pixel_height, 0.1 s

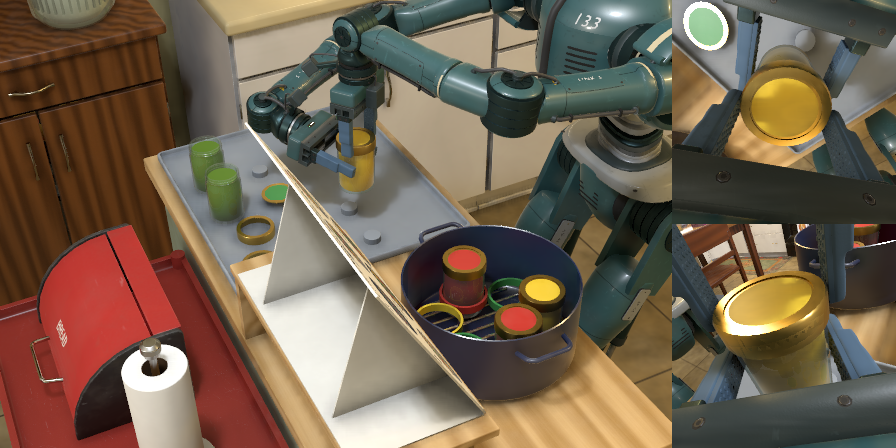R -7 996 1516, 83 21 -51, -52 -1 -85, 66. L -6 953 1517, -1 100 -2, 50 2 86, 71. Base. Camera 1141, -3 60 80, 100 5 0

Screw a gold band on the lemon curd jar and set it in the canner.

R359158148500500499489 L359137188501502500486 B500500500
